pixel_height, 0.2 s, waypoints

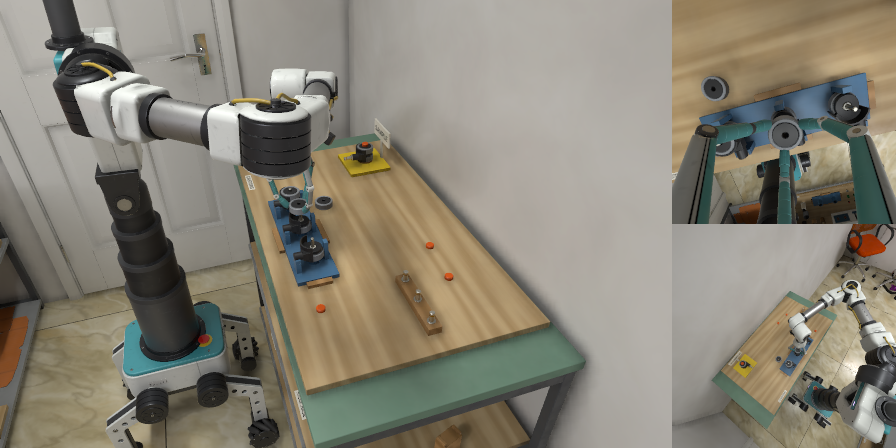R -109 659 1004, 0 100 0, -47 0 -88, 43, tips 0 -26 199, 25 15 199, -25 15 199. Base. Camera 782, -2 59 81, 100 3 0

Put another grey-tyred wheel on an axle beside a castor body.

R299202121500500500486t500515496i479487493m521488493 B500500500
